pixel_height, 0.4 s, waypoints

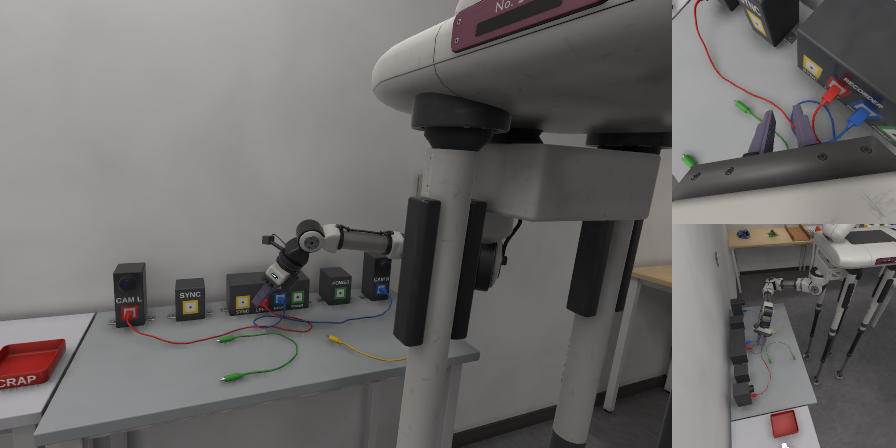R -177 382 919, -56 82 14, 24 0 97, 26. Base. Camera 468, 1 18 98, 100 -6 0

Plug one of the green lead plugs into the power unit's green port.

R243307076500434500500 B500500500
